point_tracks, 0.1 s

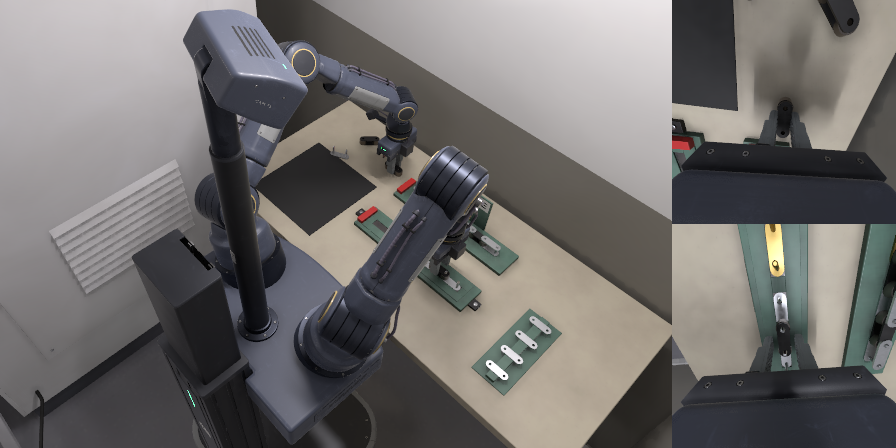R 250 98 1433, 0 62 78, 73 -53 43, 30. L 162 -159 1662, -1 62 78, 69 -56 45, 17. Base. Camera 1225, 1 -62 -78
0: (446.7, 233.3, 1.339)
1: (432.2, 269.6, 1.422)
2: (445.9, 257.9, 1.443)
10: (397.0, 133.9, 1.568)
11: (397.4, 162.3, 1.671)
12: (388.7, 169.2, 1.654)
base: (0.000, 0.000, 0.000)

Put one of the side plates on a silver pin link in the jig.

0: (455.1, 238.5, 1.305)
1: (439.7, 275.4, 1.388)
2: (453.7, 263.3, 1.409)
10: (399.6, 129.2, 1.529)
11: (397.9, 160.1, 1.627)
12: (393.0, 164.0, 1.618)
